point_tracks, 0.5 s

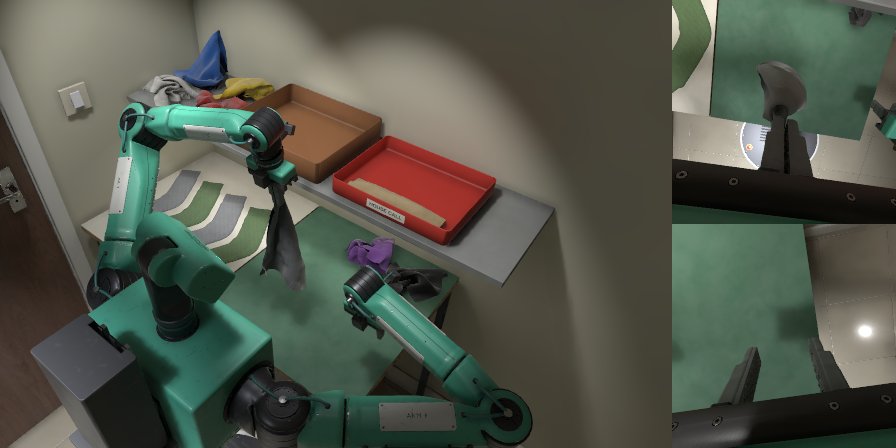R 87 261 1271, 12 59 80, 79 42 -43, 50. L -137 -60 1205, 7 65 75, 80 42 -44, 2. Base. Camera 1960, 3 -75 -66
0: (366.2, 305.0, 1.175)
1: (358.3, 320.0, 1.286)
2: (381.2, 334.3, 1.256)
10: (268.8, 160.2, 1.115)
11: (280.8, 199.7, 1.200)
12: (273.9, 196.0, 1.210)
base: (0.000, 0.000, 0.000)

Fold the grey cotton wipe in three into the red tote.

0: (366.1, 304.9, 1.175)
1: (358.2, 320.0, 1.286)
2: (381.1, 334.2, 1.256)
10: (268.8, 160.3, 1.115)
11: (280.5, 199.6, 1.201)
12: (274.2, 196.2, 1.209)
